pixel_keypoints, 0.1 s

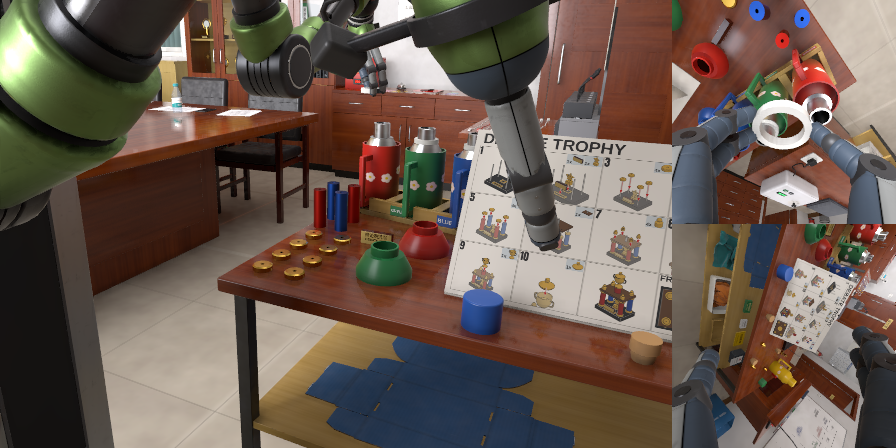R 112 -64 347, 40 36 85, -13 -89 44, 126, tips 0 -75 146, 12 74 147, -12 74 147. L 84 -315 1224, 23 91 35, -25 -29 92, 48, tips 0 32 145, 12 -34 147, -12 -33 146. Base. Camera 405, 1 -95 -32

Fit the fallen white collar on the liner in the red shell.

R639156499705502500643229499 L526219509533297503540299515t500484496i500513498m500513497 B500500500
